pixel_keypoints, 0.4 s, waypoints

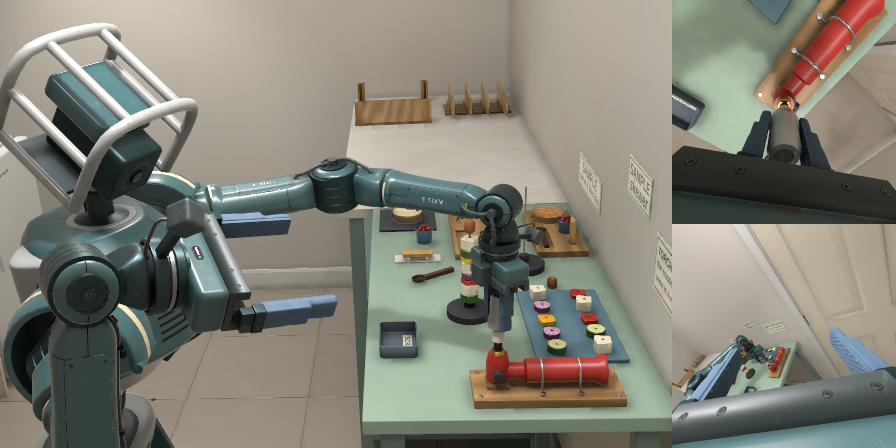R -36 39 828, 88 -6 46, 39 62 -67, 110. L 280 164 1469, 6 93 37, 38 32 -87, 33. Base. Camera 1754, -6 -92 -38

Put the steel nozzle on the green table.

R342573500 L625548514627645524622637505 B500500500
